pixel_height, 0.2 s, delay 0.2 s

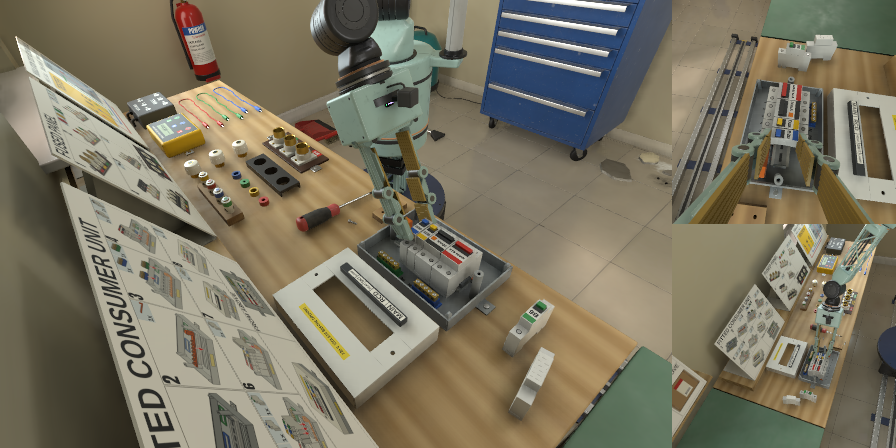R 94 446 484, 29 88 -38, -80 0 -61, 44. Base. Camera 534, -7 67 73, 100 10 0

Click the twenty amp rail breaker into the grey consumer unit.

R412222079501500500486
